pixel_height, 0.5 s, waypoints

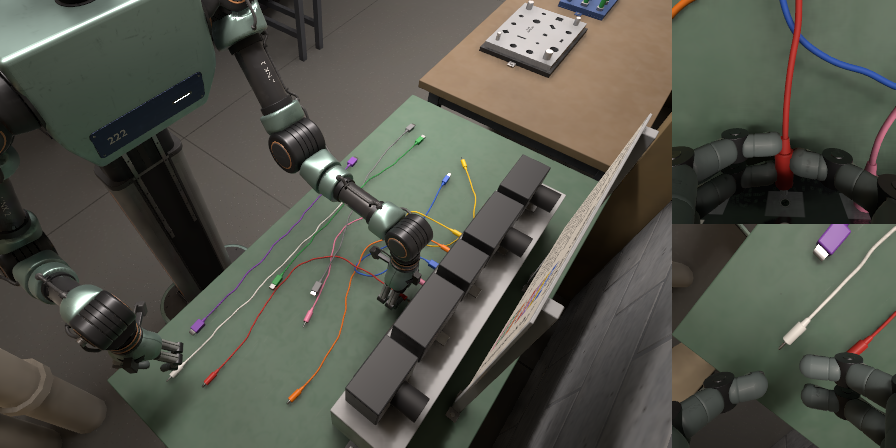R -377 867 262, 0 100 0, 99 0 13, 21, tips 0 -20 130, 12 18 130, -12 19 131. L 131 926 439, 1 100 -4, 66 3 75, 5, tips 0 12 128, 12 -9 130, -12 -11 130. Base. Camera 954, -1 82 57, 100 2 0

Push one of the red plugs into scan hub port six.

R156364088500500500501t500500500i500500500m500501500 L403298030500500499495t500488493i500510494m500511494 B500500500
